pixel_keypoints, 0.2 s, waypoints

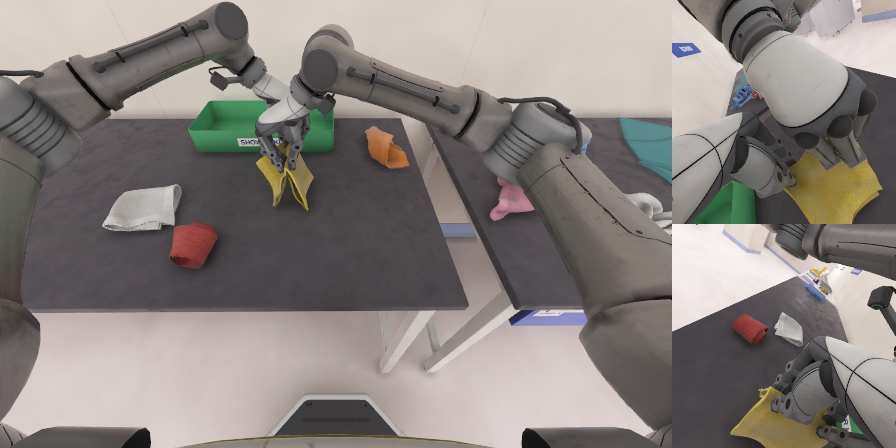R -117 -132 559, 0 66 75, -100 0 0, 4, tips 16 33 135, 25 53 136, 6 55 136, -11 51 131. L -107 -202 618, 0 66 75, -100 0 0, 3, tips 16 -36 135, 26 -55 136, 2 -55 134, -12 -50 131. Base. Head 0 49. Camera 482, 0 -66 -75

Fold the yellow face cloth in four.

R436330500451410500443410500t506547477i492475486m500485491r500495497 L448299500452376501459376501t507452475i492526486m504511494r501505497 B500500500 E500500
